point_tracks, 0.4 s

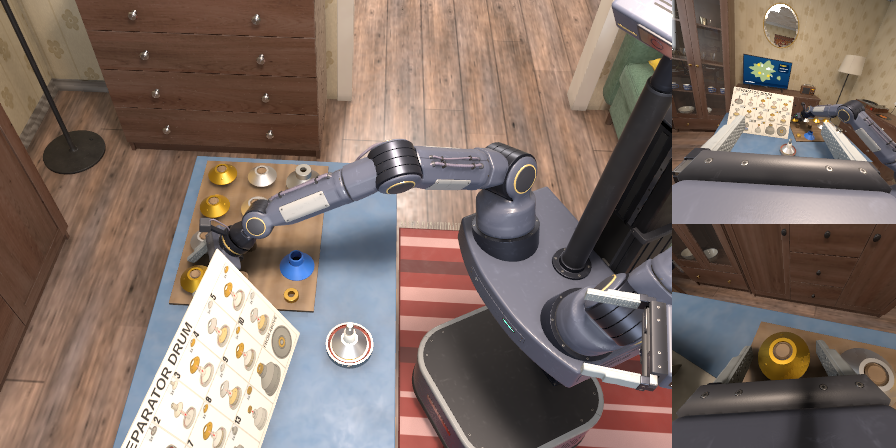R -319 117 1416, -71 57 41, -26 -76 60, 91. L 372 156 898, -96 -16 22, 26 -81 53, 110. Base. Camera 1213, 0 -62 -78
0: (228.9, 244.9, 1.366)
1: (198.6, 294.2, 1.382)
2: (192.4, 255.2, 1.449)
10: (681.3, 347.5, 0.871)
11: (593.2, 291.6, 0.933)
12: (589.7, 372.2, 0.864)
base: (0.000, 0.000, 0.000)

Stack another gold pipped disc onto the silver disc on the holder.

0: (228.9, 245.8, 1.369)
1: (197.9, 290.1, 1.394)
2: (193.2, 260.6, 1.444)
10: (681.3, 347.6, 0.872)
11: (593.1, 291.7, 0.933)
12: (589.7, 372.2, 0.864)
